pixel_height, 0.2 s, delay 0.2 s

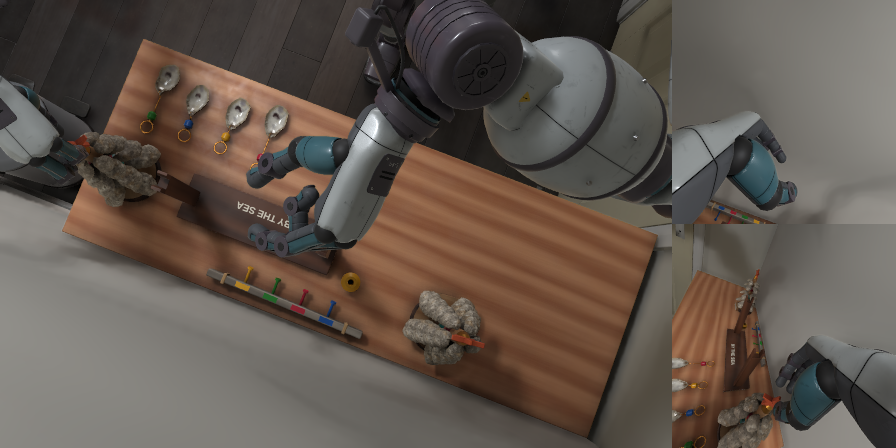R -407 860 186, -1 100 -1, 54 0 -84, 23, tips 21 37 153, 34 80 155, 9 80 155. L -79 617 67, -81 59 -4, -4 1 100, 20, tips 22 -30 154, 23 -87 155, 9 -54 93. Base. Camera 1166, 0 100 8, 100 0 0

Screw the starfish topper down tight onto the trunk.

R068144284501502499490t501505500i500495500m500495500 L262204549500500500499t500500500i500501500m500500500 B500500500
